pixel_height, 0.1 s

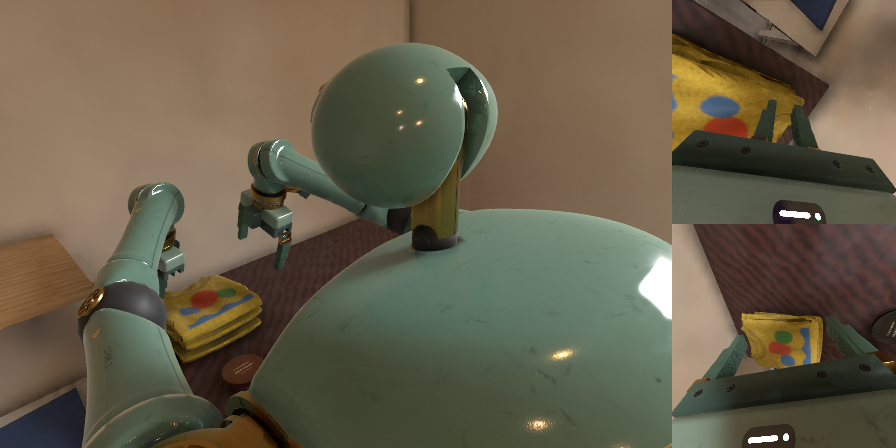R -183 324 754, -28 93 24, 71 37 -60, 110. L -403 380 701, -32 93 19, -81 -37 46, 22. Base. Camera 487, -2 35 94, 100 6 0

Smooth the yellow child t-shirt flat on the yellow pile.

R260247164500500500501 L154286107503504505500 B500500500
